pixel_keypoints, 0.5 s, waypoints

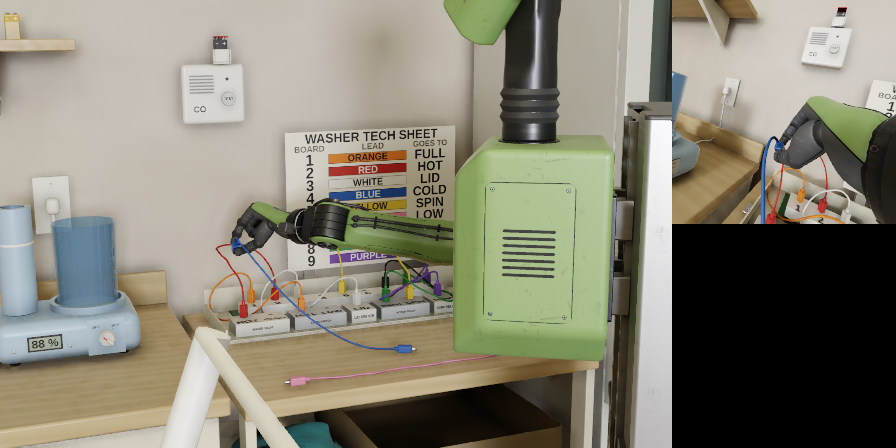R -186 39 1728, -67 61 43, -37 -77 53, 2, tips 15 33 124, 16 58 125, 7 44 66, -10 42 59. Base. Camera 542, -1 -98 -19

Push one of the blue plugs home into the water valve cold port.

R455471512418535515419527516t501506499i501495499m500500500r500500500
